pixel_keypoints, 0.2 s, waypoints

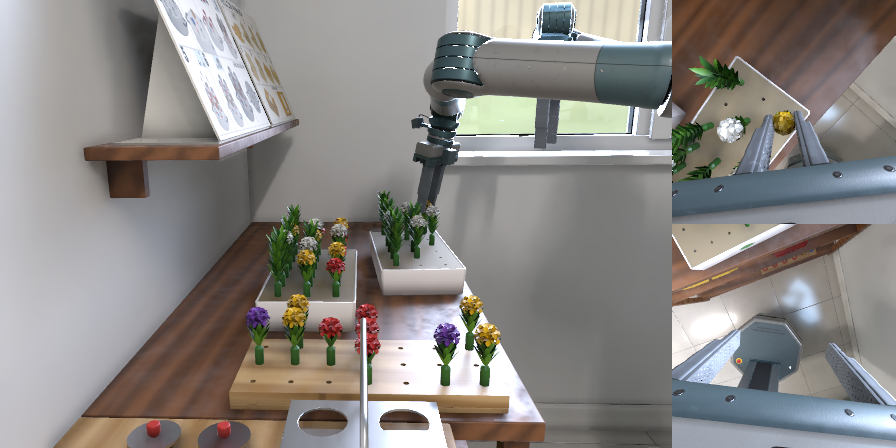R 479 -190 1227, 1 97 23, 50 -20 84, 128. L 228 -45 1369, -14 92 36, 69 -17 70, 30. Base. Camera 401, -1 -97 -23

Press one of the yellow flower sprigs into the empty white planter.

L598408501592474499583478503 B500500500
